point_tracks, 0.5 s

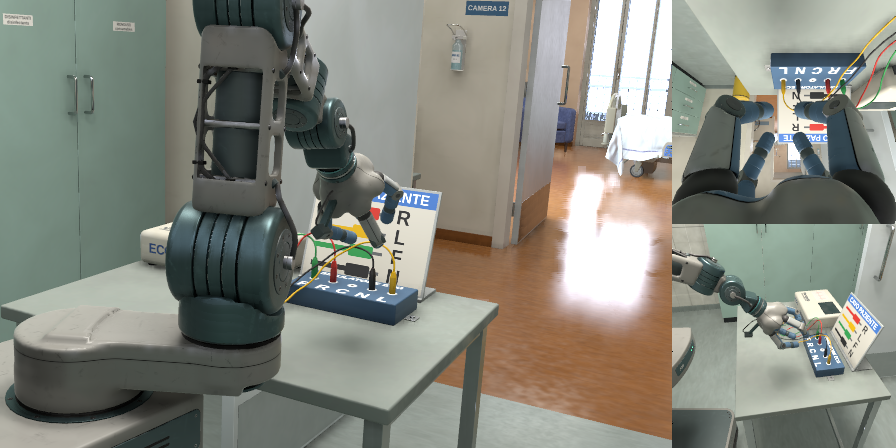R 51 2 1274, 30 53 79, -38 -69 61, 44, tips 0 -32 157, 32 0 157, 0 32 158, -32 0 158. Camera 1270, 5 -97 -22
0: (345.1, 182.1, 1.179)
1: (374.8, 238.5, 1.254)
2: (358.6, 210.9, 1.293)
3: (0.000, -0.032, 0.157)
4: (0.032, 0.000, 0.157)
5: (0.000, 0.032, 0.158)
6: (-0.032, 0.000, 0.158)

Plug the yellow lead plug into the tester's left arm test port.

0: (345.1, 188.5, 1.180)
1: (374.5, 244.6, 1.255)
2: (358.5, 217.2, 1.295)
5: (0.000, 0.032, 0.157)
